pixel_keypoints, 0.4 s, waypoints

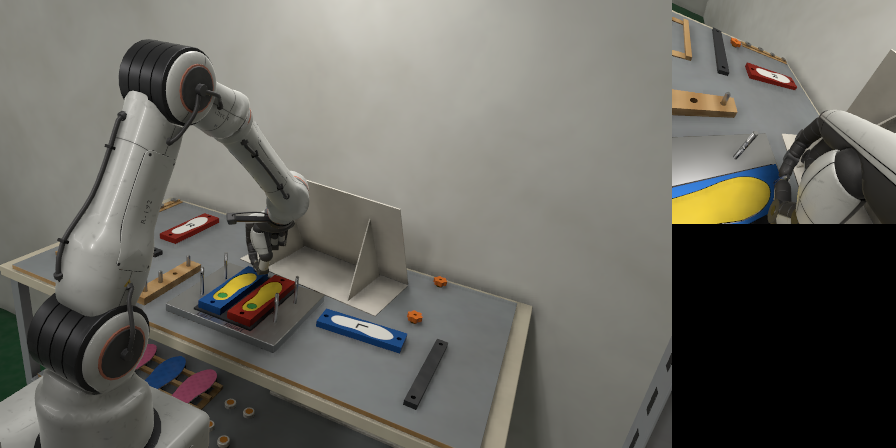R -194 109 1276, -12 89 45, -34 -46 82, 0, tips 25 53 154, 28 78 156, 9 64 89, -14 61 80, -31 59 72. Base. Camera 683, 11 -91 -39

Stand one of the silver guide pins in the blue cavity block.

R424501500422569498419561503t500495500i498505500m500499501r499500500l501500500 B500500500
